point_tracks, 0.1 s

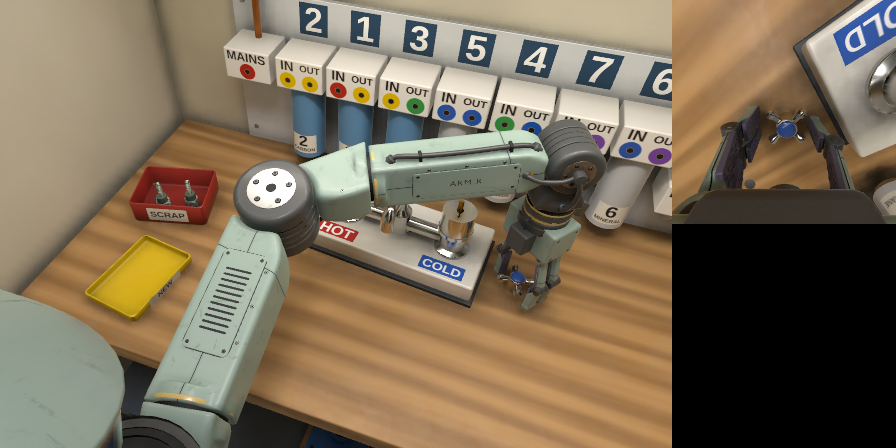R 284 87 841, -1 69 72, -52 -62 59, 60. Camera 689, 1 -69 -72
0: (539.1, 226.0, 0.755)
1: (536.7, 297.2, 0.818)
2: (499.5, 262.0, 0.865)

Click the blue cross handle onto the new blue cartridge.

0: (539.2, 225.9, 0.754)
1: (527.1, 287.9, 0.829)
2: (508.4, 270.3, 0.853)
